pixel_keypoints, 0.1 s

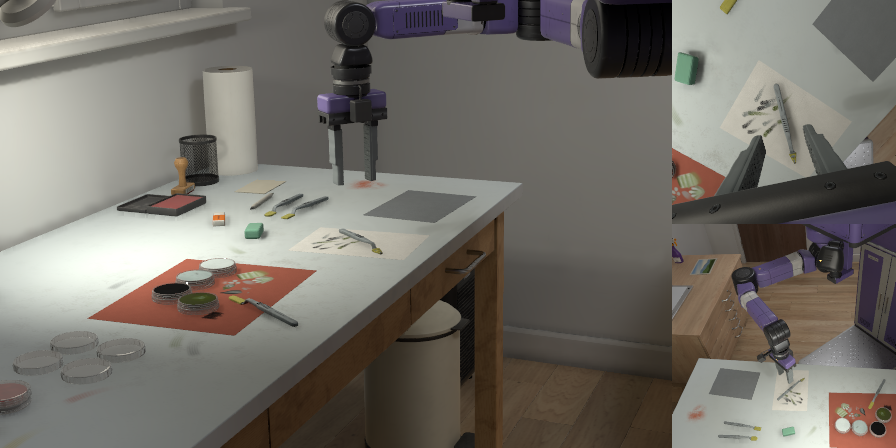R 32 -84 1941, 3 96 27, 91 -14 39, 50. Camera 1342, -3 -96 -27

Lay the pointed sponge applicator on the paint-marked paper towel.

R515317499499423499535415499
